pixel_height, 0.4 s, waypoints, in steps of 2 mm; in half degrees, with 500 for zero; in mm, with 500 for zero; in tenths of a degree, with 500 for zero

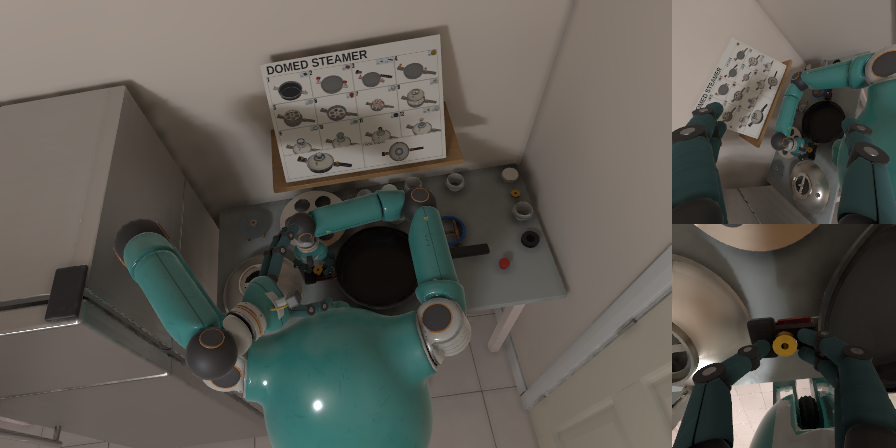R -207 1230 607, 1 100 -1, 100 -1 3, 31, tips 0 -24 145, 12 23 147, -12 23 147. L -144 744 369, 47 45 76, 37 68 -64, 126, tips 0 75 145, 12 -74 147, -12 -74 147. Base. Camera 2178, -10 85 52, 99 12 0

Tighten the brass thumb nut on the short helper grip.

R317268474499398501500t500500500i500499500m500500500 L306268717 B500500500
